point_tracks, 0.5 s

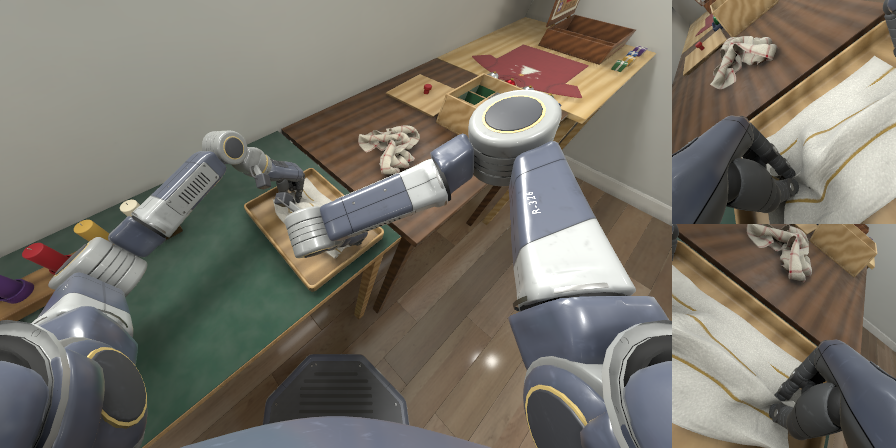R 8 42 625, -8 51 86, 68 -60 42, 0, tips 15 37 124, 17 51 125, 7 45 63, -10 42 56, -22 42 51. L -113 -69 702, 6 64 77, -82 47 -33, 0, tips 15 -38 125, 17 -51 126, 7 -45 63, -10 -43 56, -22 -42 51. Base. Head 0 55. Camera 556, 0 -57 -82
0: (343.7, 213.7, 0.522)
1: (335.6, 242.3, 0.621)
2: (341.0, 237.3, 0.629)
3: (0.015, 0.037, 0.124)
4: (0.017, 0.051, 0.125)
5: (0.007, 0.045, 0.063)
6: (-0.010, 0.042, 0.056)
7: (-0.022, 0.042, 0.051)
10: (285.4, 163.1, 0.609)
11: (291.4, 199.9, 0.698)
12: (297.6, 196.7, 0.705)
13: (0.015, -0.038, 0.125)
14: (0.017, -0.051, 0.126)
15: (0.007, -0.045, 0.063)
16: (-0.010, -0.043, 0.056)
17: (-0.022, -0.042, 0.051)
base: (0.000, 0.000, 0.000)
head: (0.000, 0.959)

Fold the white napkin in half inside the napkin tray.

0: (343.9, 208.5, 0.509)
1: (335.6, 238.7, 0.607)
2: (341.2, 233.5, 0.616)
3: (0.017, 0.058, 0.116)
4: (0.021, 0.031, 0.117)
6: (-0.010, 0.043, 0.055)
7: (-0.021, 0.042, 0.051)
10: (283.9, 157.5, 0.595)
11: (290.3, 195.6, 0.685)
12: (296.6, 192.4, 0.691)
13: (0.017, -0.061, 0.116)
14: (0.021, -0.030, 0.116)
16: (-0.010, -0.043, 0.055)
17: (-0.021, -0.041, 0.051)
